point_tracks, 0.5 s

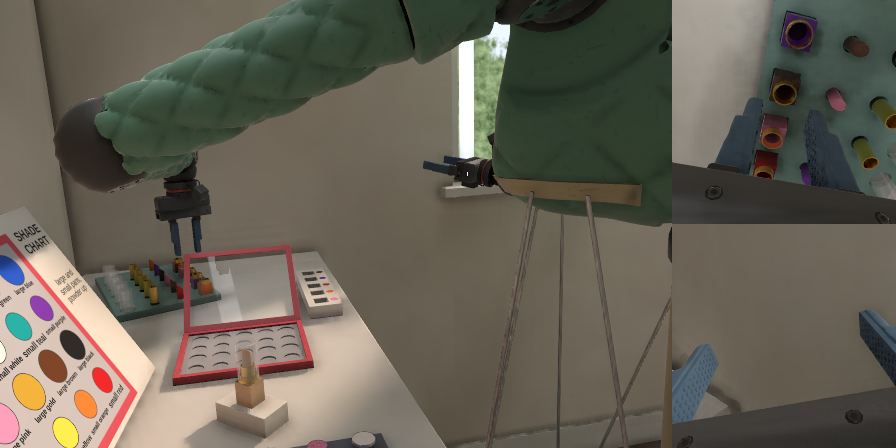R 270 -162 1443, -80 -25 54, 59 -21 78, 110. L -331 54 1221, 5 98 21, -86 15 -49, 33. Base. Camera 1155, -5 -98 -20
0: (480.7, 170.3, 1.377)
1: (426.1, 164.6, 1.392)
2: (448.2, 158.7, 1.493)
10: (180.7, 194.2, 1.197)
11: (174.7, 249.5, 1.208)
12: (198.5, 245.3, 1.234)
base: (0.000, 0.000, 0.000)

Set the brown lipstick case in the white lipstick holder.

0: (480.6, 170.4, 1.378)
1: (426.1, 164.7, 1.392)
2: (448.1, 158.7, 1.493)
10: (181.6, 200.4, 1.198)
11: (175.6, 255.5, 1.210)
12: (199.4, 251.3, 1.236)
